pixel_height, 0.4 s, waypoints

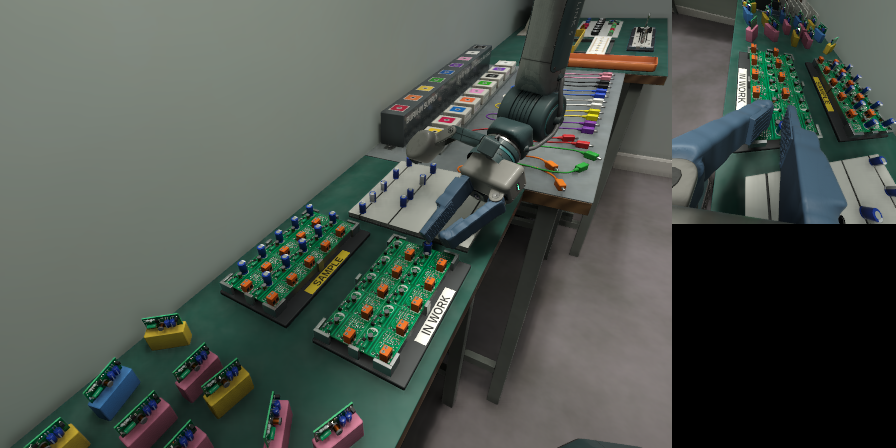R 115 369 462, -69 51 -52, -61 -2 79, 15. Base. Camera 424, -5 59 81, 100 9 0

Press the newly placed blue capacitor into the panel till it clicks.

R431233055501500497500 B500500500
